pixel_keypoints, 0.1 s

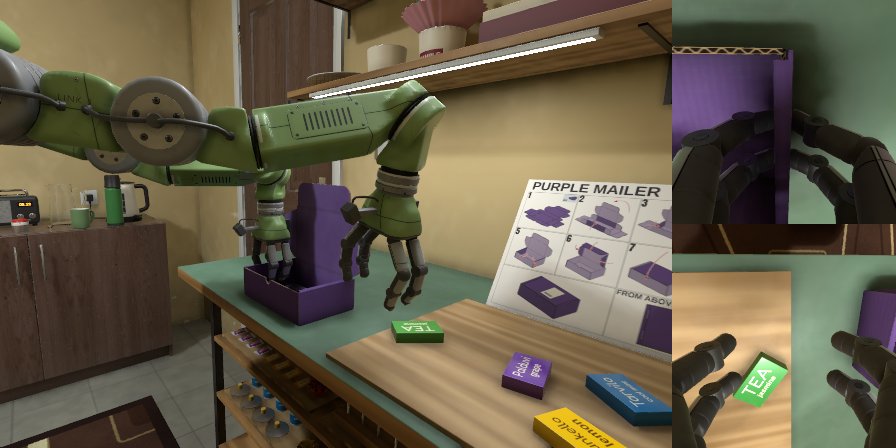R 63 93 588, -14 94 32, -62 -33 71, 76, tips 19 -46 147, 18 46 146, -18 45 147, -18 -46 147. L -152 125 894, -1 99 16, -63 -13 77, 3, tips 19 8 143, 18 -11 144, -18 -10 144, -18 9 143. Base. Camera 1136, 1 -99 -16

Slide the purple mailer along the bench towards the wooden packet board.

R559481486569615482523571491t500499500i500500500m500500500r500500500 L434504500434577497437579503t500477486i500534479m500533478r500467478 B500500500
